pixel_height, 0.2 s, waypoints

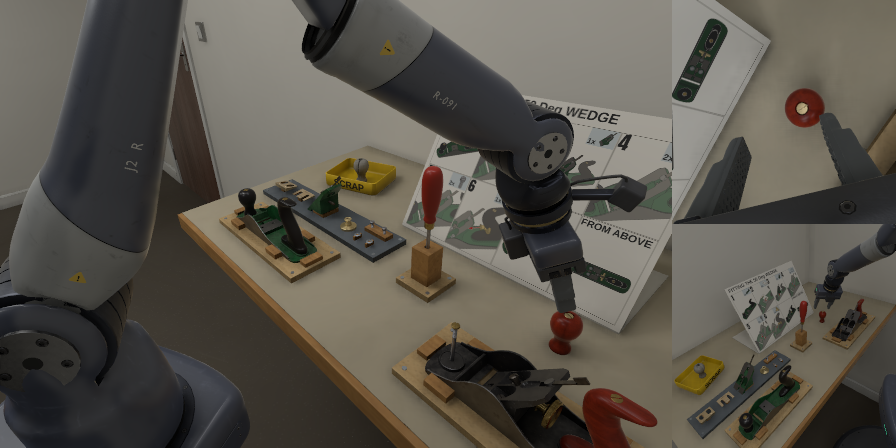R 261 358 420, 38 92 10, -6 14 -99, 57. Base. Camera 464, -3 51 86, 100 7 0

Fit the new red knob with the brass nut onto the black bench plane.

R563299090500504500500 B500500500
